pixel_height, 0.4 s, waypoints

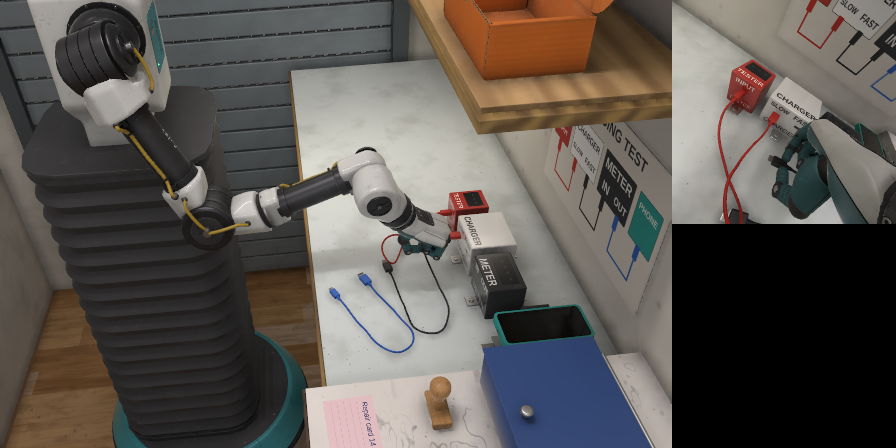R 141 860 953, -2 99 13, 99 0 14, 2, tips 18 34 106, 18 57 108, 6 45 62, -10 42 56, -22 42 51. Base. Camera 907, -2 63 77, 100 4 0

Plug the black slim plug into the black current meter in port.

R423257082500568504498t502518489i504482488m500499501r500500501l501500500 B500500500
